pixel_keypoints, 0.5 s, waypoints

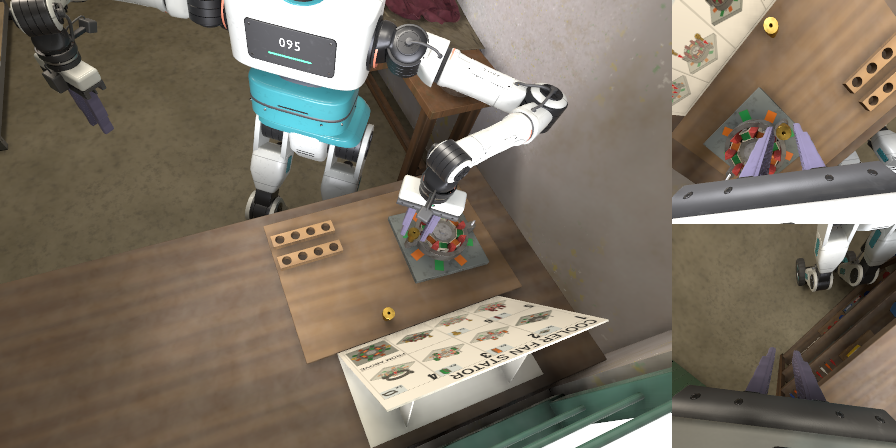R -545 -234 924, -8 52 85, 84 50 -23, 32. L 184 18 940, -8 51 86, -95 -30 9, 36. Base. Camera 900, 8 -52 -85

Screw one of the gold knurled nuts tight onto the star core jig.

L591468500574514493579507508 B500500500
